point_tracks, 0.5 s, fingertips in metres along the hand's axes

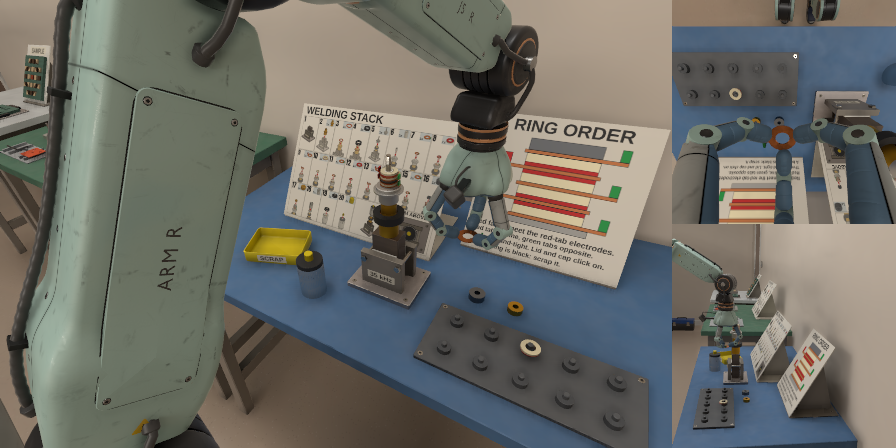R 200 18 575, 8 82 56, -44 -48 76, 26, tips 0 -23 133, 17 10 133, -17 10 133. Base. Camera 559, -8 -82 -57
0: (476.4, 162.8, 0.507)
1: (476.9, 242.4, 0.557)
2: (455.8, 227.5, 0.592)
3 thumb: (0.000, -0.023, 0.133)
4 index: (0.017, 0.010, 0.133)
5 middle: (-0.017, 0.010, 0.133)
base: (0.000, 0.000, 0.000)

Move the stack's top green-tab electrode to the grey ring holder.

0: (466.1, 234.5, 0.576)
1: (464.7, 296.8, 0.631)
2: (452.1, 285.8, 0.655)
3 thumb: (0.000, -0.020, 0.132)
4 index: (0.014, 0.008, 0.132)
5 middle: (-0.014, 0.008, 0.131)
